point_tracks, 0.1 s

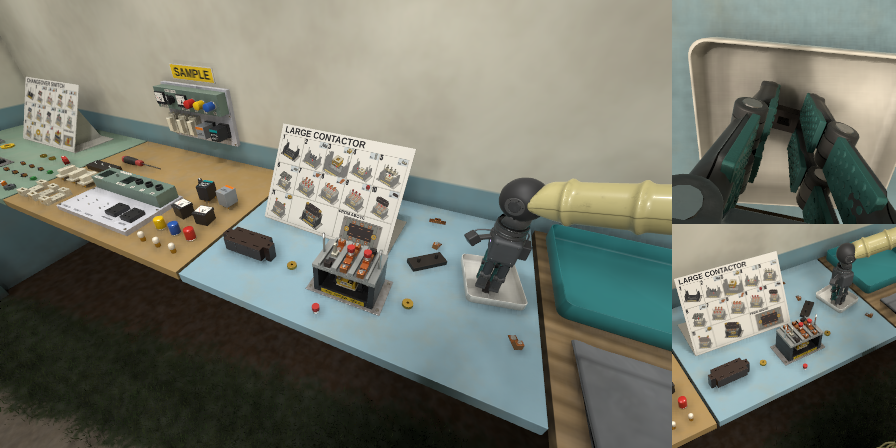R 373 135 734, 1 80 61, 42 -55 72, 19. Base. Camera 580, 0 -80 -60
0: (504.2, 241.0, 0.662)
1: (487.3, 283.9, 0.720)
2: (488.2, 272.9, 0.749)
base: (0.000, 0.000, 0.000)

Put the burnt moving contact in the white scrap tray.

0: (504.3, 241.1, 0.662)
1: (487.3, 285.5, 0.717)
2: (488.5, 271.7, 0.752)
